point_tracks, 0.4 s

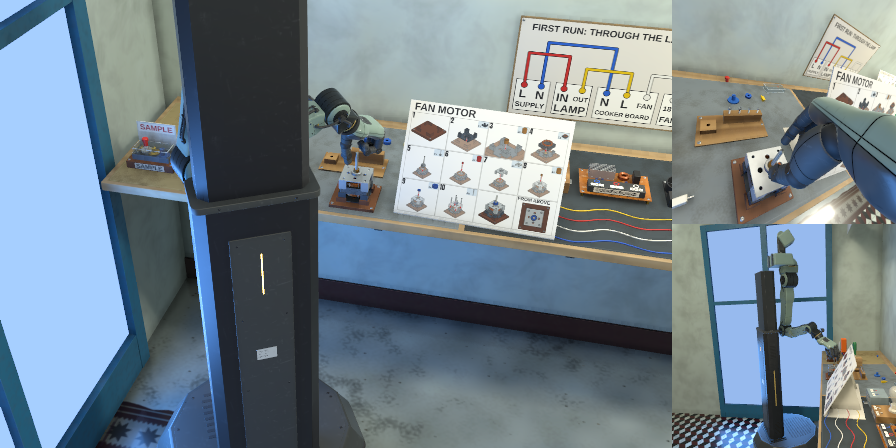R 57 -184 2050, -9 66 75, 80 -39 44, 25, tips 19 26 150, 20 88 152, 8 53 90, -13 48 80. Base. Camera 1183, 1 -81 -58
0: (362.0, 119.1, 1.960)
1: (349.8, 156.5, 2.040)
2: (363.3, 150.5, 2.060)
3: (0.019, 0.026, 0.150)
4: (0.020, 0.088, 0.152)
5: (0.008, 0.053, 0.090)
6: (-0.013, 0.048, 0.080)
base: (0.000, 0.000, 0.000)

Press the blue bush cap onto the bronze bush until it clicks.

0: (362.0, 119.1, 1.960)
1: (341.1, 160.5, 2.027)
2: (371.8, 146.7, 2.072)
3: (0.020, -0.012, 0.148)
4: (0.020, 0.125, 0.148)
5: (0.008, 0.052, 0.089)
